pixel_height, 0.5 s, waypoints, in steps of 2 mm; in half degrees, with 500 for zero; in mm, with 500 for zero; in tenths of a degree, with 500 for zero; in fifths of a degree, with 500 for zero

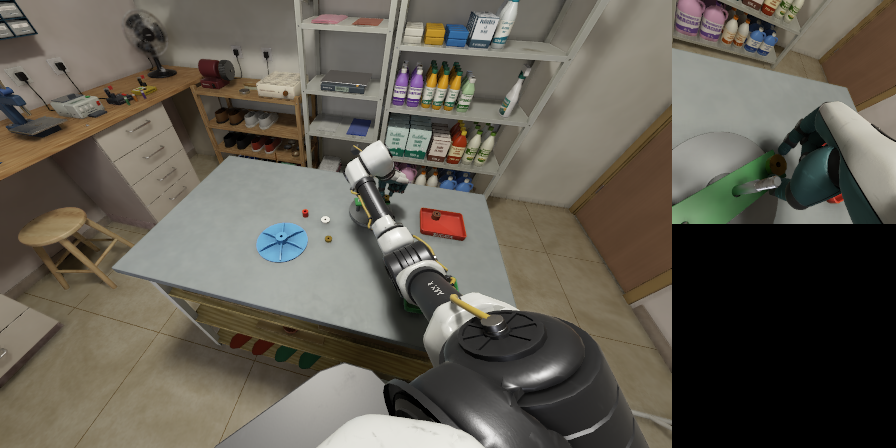R 187 538 650, 0 100 0, 77 0 63, 14, tips 15 26 125, 15 67 125, 7 44 64, -10 40 58, -22 41 52. Base. Head -33 45. Camera 1460, 1 73 69, 100 -2 0

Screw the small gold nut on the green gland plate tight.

R386195461500381501502t501498500i500502500m500498508r500500507l500499504 B500500500
